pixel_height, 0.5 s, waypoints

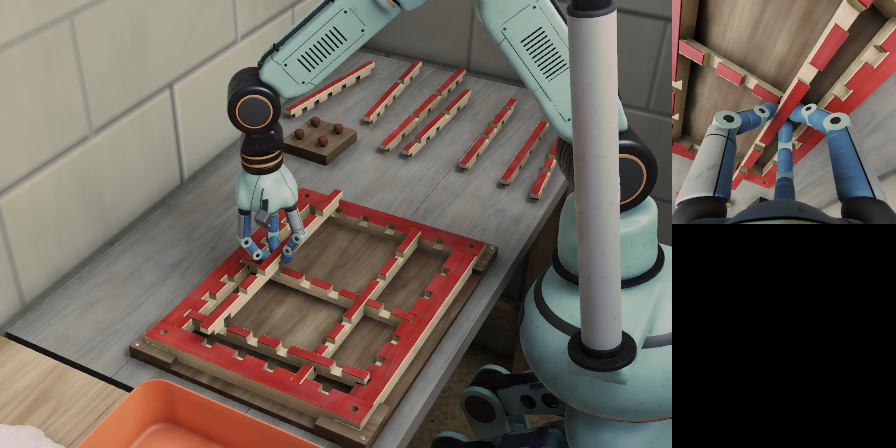R -94 820 1089, 8 100 -4, -87 9 48, 15, tips 0 -18 147, 11 9 145, -11 9 145. Base. Camera 889, 0 58 82, 100 0 0

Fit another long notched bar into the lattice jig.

R274253063500500500485t500508497i496494497m504494497
